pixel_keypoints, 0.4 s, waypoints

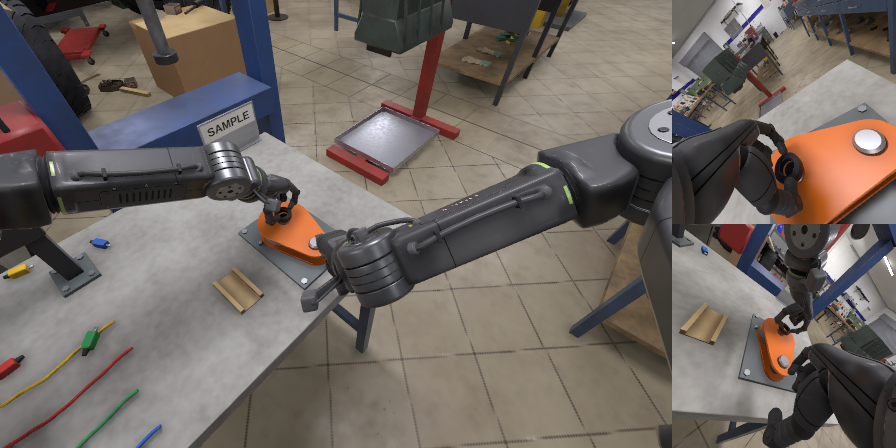R -9 81 536, -3 59 81, -37 -75 54, 30, tips 13 10 91, 13 69 91, 5 36 63, -9 34 55, -18 33 50. L -110 -21 657, 2 67 74, -45 67 -59, 18, tips 13 -17 91, 20 -58 93, 6 -37 53, -9 -36 47, -19 -36 43. Base. Head 0 49. Camera 1403, 0 -66 -75

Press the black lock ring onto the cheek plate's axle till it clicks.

R495509500t501500500i500500500m500500500r500500500l500500500 L435413503444488506449478493t502481492i498518490m500500501r500500500l500500500 B500500500
